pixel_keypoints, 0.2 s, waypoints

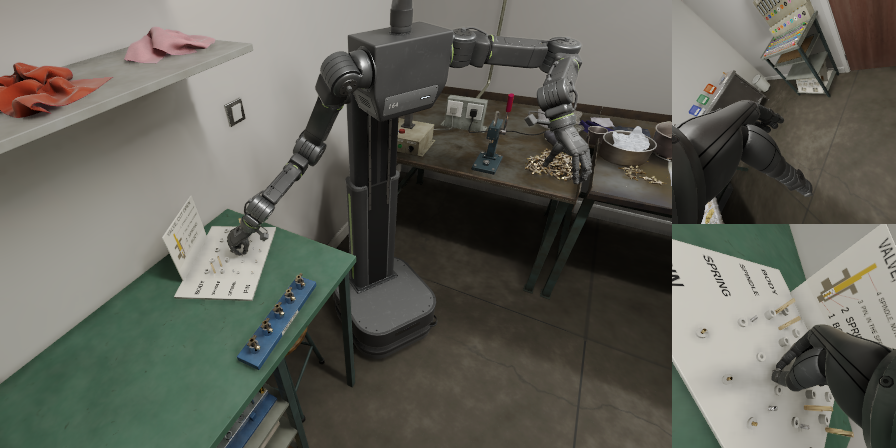R -322 98 1259, 2 65 76, -96 22 -17, 0, tips 13 31 104, 13 47 105, 5 36 60, -8 34 53, -18 33 48. L 612 -142 1000, 6 77 64, -44 -55 71, 81, tips 13 10 103, 18 -89 104, 3 -90 105, -11 -90 102, -24 -88 86. Base. Camera 880, -6 -77 -64

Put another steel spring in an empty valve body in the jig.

R398508500t500502500i500498499m500500500r500500500l500500500 L738359500 B500500500
